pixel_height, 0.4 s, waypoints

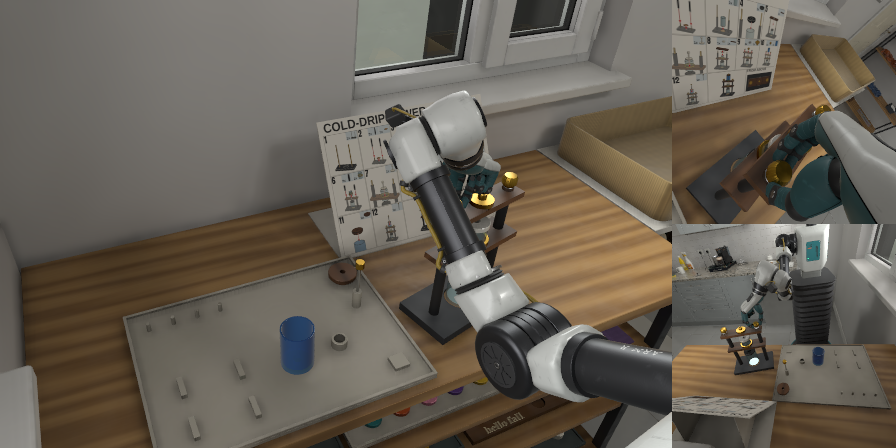R 219 550 806, -1 100 -1, 56 1 83, 21, tips 16 28 124, 23 65 125, 6 64 125, -10 42 56, -22 42 51. Base. Camera 825, 2 60 80, 100 -4 0

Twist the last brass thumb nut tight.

R454203275500510499502t500498500i500502500m500501500r500499500l500500500 B500500500
